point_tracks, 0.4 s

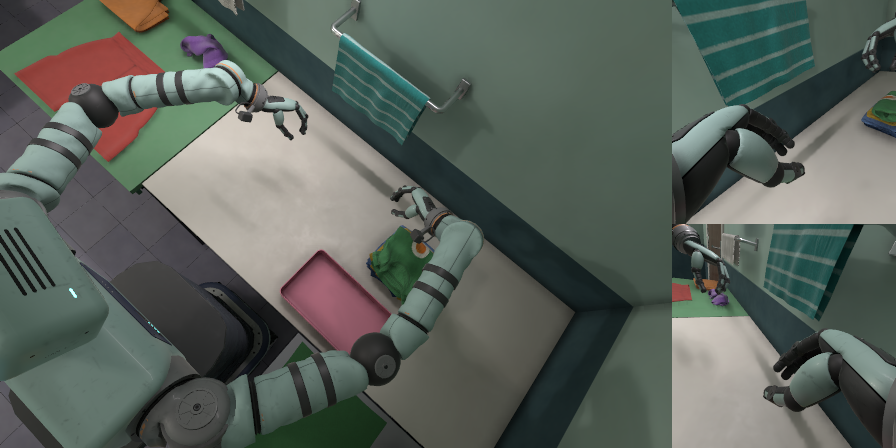R 143 -46 875, -60 11 79, 7 -98 19, 19, tips 13 24 104, 18 55 105, 4 56 105. L -99 -228 908, 28 66 70, -87 48 -11, 19, tips 12 -23 105, 18 -55 106, 4 -55 105. Base. Camera 1037, 10 -31 -95
0: (435.3, 195.6, 0.780)
1: (394.2, 211.9, 0.872)
2: (394.7, 196.2, 0.879)
3: (0.013, 0.024, 0.104)
4: (0.018, 0.055, 0.105)
5: (0.004, 0.056, 0.105)
10: (276.5, 87.7, 0.824)
11: (288.4, 135.4, 0.906)
12: (302.2, 128.2, 0.910)
13: (0.012, -0.023, 0.105)
14: (0.018, -0.055, 0.106)
15: (0.004, -0.055, 0.105)
base: (0.000, 0.000, 0.000)

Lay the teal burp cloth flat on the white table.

0: (445.6, 193.8, 0.772)
1: (396.4, 202.4, 0.851)
2: (400.2, 186.7, 0.860)
3: (0.013, 0.023, 0.104)
4: (0.018, 0.056, 0.105)
10: (268.9, 68.6, 0.825)
11: (287.9, 119.4, 0.890)
12: (300.9, 110.6, 0.896)
14: (0.017, -0.056, 0.106)
15: (0.004, -0.056, 0.106)
